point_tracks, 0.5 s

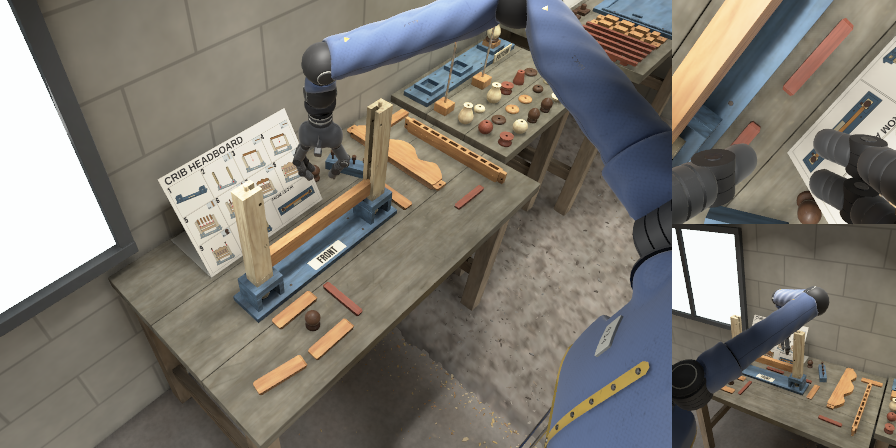R -40 -142 1474, -1 63 78, -99 -11 8, 37, tips 0 -30 176, 15 30 178, -15 29 178. Base. Camera 1889, 1 -68 -74
0: (319.8, 137.0, 1.381)
1: (330.8, 171.4, 1.472)
2: (309.8, 169.2, 1.476)
3: (0.000, -0.030, 0.176)
4: (0.015, 0.030, 0.178)
5: (-0.015, 0.029, 0.178)
base: (0.000, 0.000, 0.000)

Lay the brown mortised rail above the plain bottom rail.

0: (323.8, 111.8, 1.450)
1: (332.5, 143.5, 1.549)
2: (313.3, 147.8, 1.535)
